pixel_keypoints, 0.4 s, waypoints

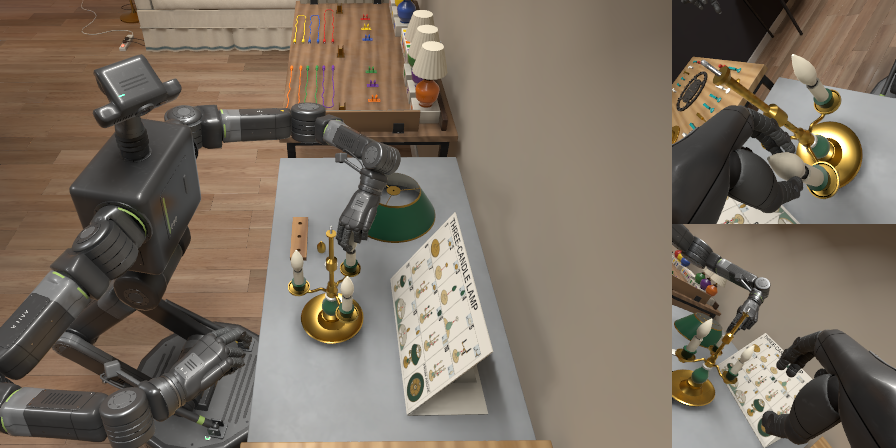R -191 244 992, 43 22 87, 51 -86 -3, 49, tips 15 15 124, 24 79 125, 6 78 125, -10 40 66, -22 39 60. L 38 41 1350, -1 73 68, 53 -58 62, 26, tips 16 -26 124, 24 -66 125, 6 -67 125, -10 -42 59, -22 -40 53. Base. Camera 1197, 0 -73 -69

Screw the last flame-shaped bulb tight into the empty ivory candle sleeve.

R353693500t500500500i500500500m500500500r500500500l500500500 L515470500515511504513534497t500503500i500497500m500496500r500500501l500499501 B500500500
